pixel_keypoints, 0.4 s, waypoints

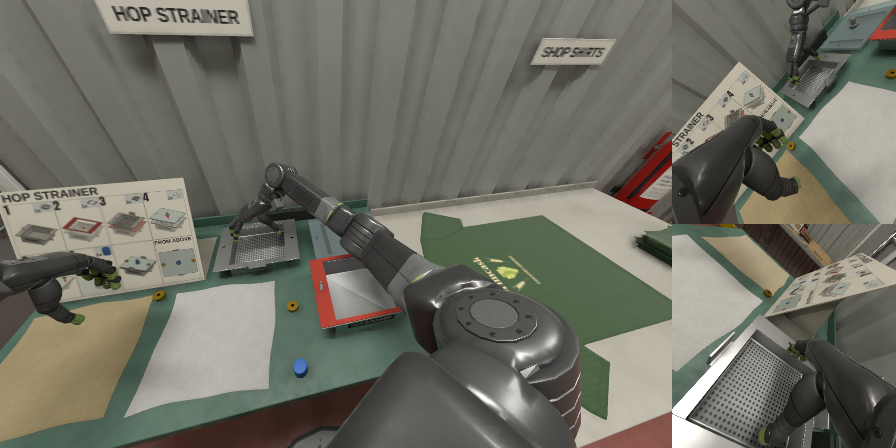R -254 38 725, -2 77 64, -97 13 -19, 96, tips 15 -19 119, 21 112 121, 4 113 121, -12 114 117, -27 109 99. L -443 139 411, -2 77 64, -11 64 -76, 53, tips 15 -13 124, 21 -81 125, 4 -81 125, -12 -82 122, -27 -84 109. Base. Head -43 39. Camera 567, 1 -77 -64

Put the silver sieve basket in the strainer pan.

R415485533441523529405531531t500499500i500501499m500501500r500499500l499503498 L207545501239642495279584505t500500500i500500500m500500500r500500500l500500500 B500500501 E504500
